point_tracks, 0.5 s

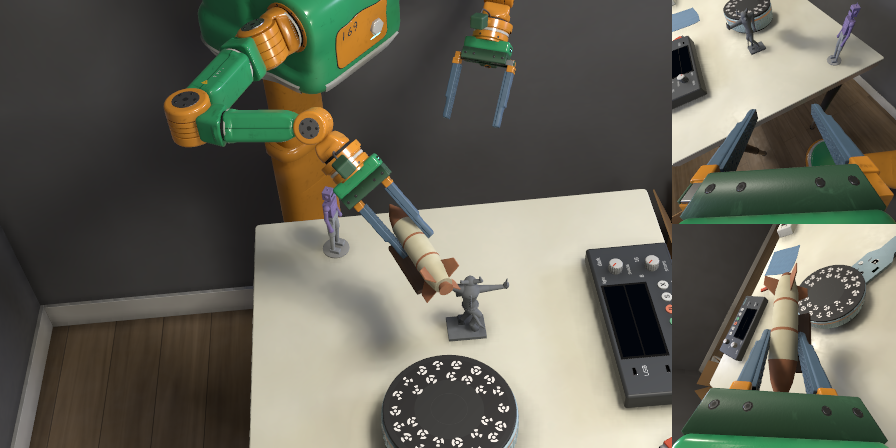R 117 24 1531, 66 75 3, -74 64 21, 37. L 243 -192 1816, -22 97 0, -92 -21 32, 80. Camera 1353, -10 -68 -72
0: (360.1, 179.1, 1.528)
1: (427.2, 226.9, 1.525)
2: (398.6, 251.1, 1.537)
10: (486.3, 49.6, 1.816)
11: (444.4, 110.3, 1.833)
12: (498.6, 120.3, 1.800)

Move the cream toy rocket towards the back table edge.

0: (289.3, 210.4, 1.567)
1: (354.2, 256.6, 1.568)
2: (330.2, 278.1, 1.578)
10: (485.9, 49.5, 1.816)
11: (444.2, 110.4, 1.833)
12: (498.4, 120.2, 1.800)
